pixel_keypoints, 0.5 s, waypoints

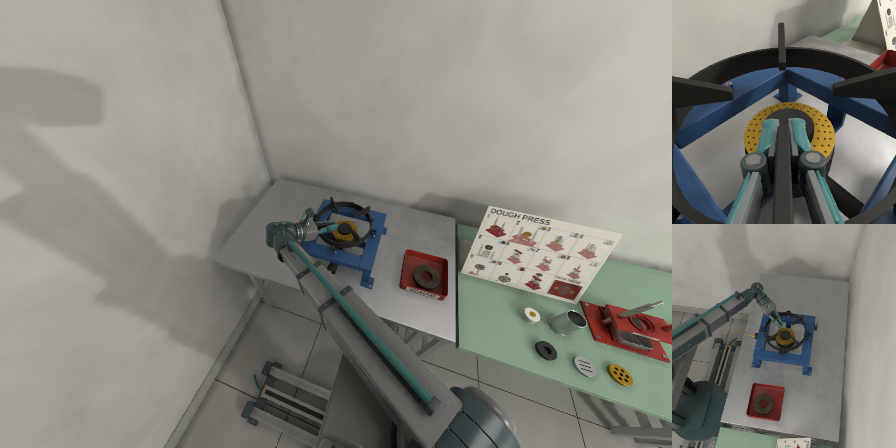R -11 6 885, 86 -14 49, 44 69 -58, 7. Base. Camera 837, 0 -65 -76

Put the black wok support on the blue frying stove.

R469510506497500498499504506 B500500500
